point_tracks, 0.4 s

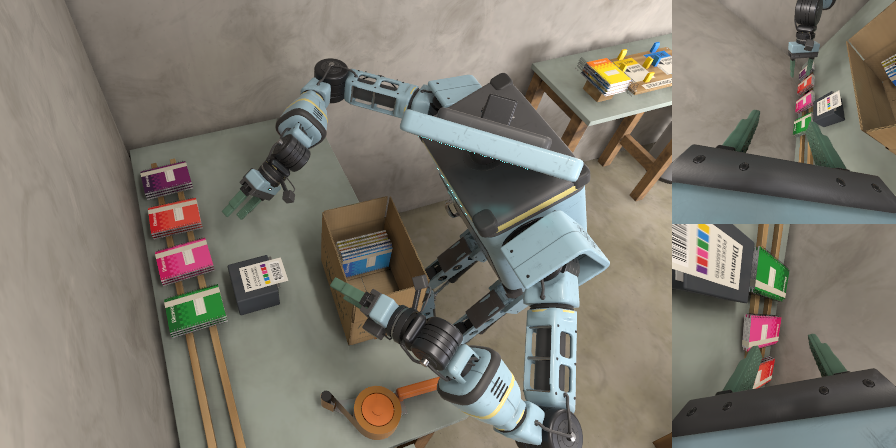R -254 -29 1269, -70 70 15, -28 -8 -96, 66. L 17 133 992, -77 -37 52, 35 44 83, 66. Base. Camera 1211, 3 -61 -79
0: (266.6, 177.6, 1.251)
1: (242.0, 213.2, 1.310)
2: (226.0, 209.8, 1.228)
10: (394.2, 318.9, 0.929)
11: (350.6, 297.1, 1.027)
12: (336.0, 282.9, 0.956)
base: (0.000, 0.000, 0.000)

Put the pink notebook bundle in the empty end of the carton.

0: (262.8, 208.4, 1.342)
1: (231.5, 237.6, 1.382)
2: (217.1, 225.3, 1.306)
10: (394.2, 318.9, 0.929)
11: (350.6, 297.2, 1.027)
12: (336.0, 283.0, 0.956)
